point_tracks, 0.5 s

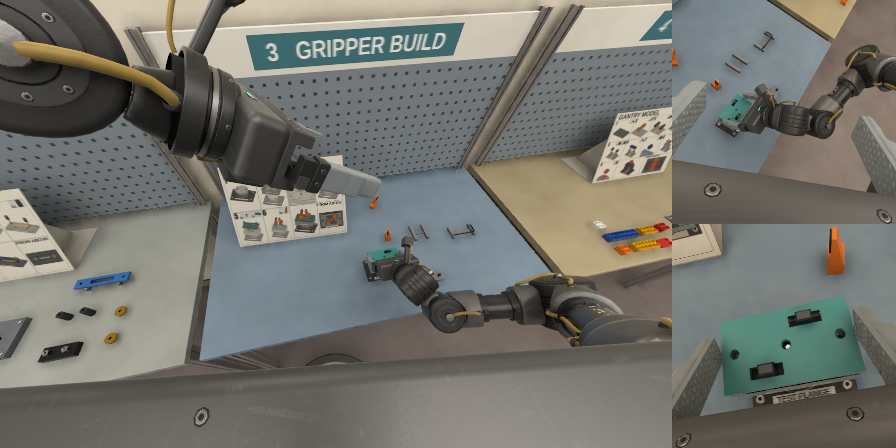R 160 105 729, -14 -18 97, 98 -16 11, 99. L -1 -74 256, 72 6 69, 52 61 -60, 110. Base. Camera 1611, 0 -59 -80
0: (399.9, 269.4, 0.612)
1: (366.6, 258.4, 0.722)
2: (401.5, 251.9, 0.736)
10: (222.4, 118.8, 0.174)
11: (369.2, 187.7, 0.218)
12: (308.9, 136.5, 0.295)
base: (0.000, 0.000, 0.000)

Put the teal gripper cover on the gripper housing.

0: (399.4, 270.8, 0.618)
1: (367.8, 259.4, 0.729)
2: (399.6, 253.5, 0.741)
10: (222.1, 118.8, 0.174)
11: (369.0, 187.8, 0.218)
12: (308.8, 136.5, 0.295)
